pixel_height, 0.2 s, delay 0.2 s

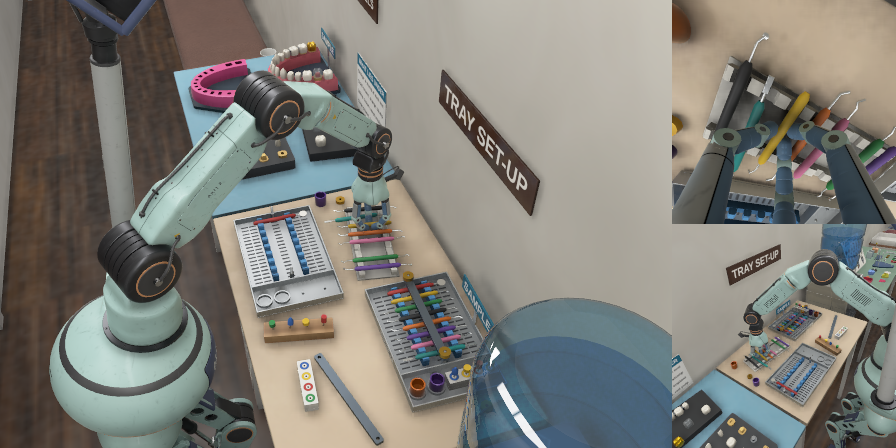R 61 1141 1251, 0 100 -5, 11 -5 -99, 11, tips 0 -16 147, 10 7 146, -11 7 146. Base. Camera 1168, -1 67 74, 100 2 0

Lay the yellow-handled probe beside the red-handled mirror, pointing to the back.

R369219039500500500489t500506497i496496497m504496497 B500500500
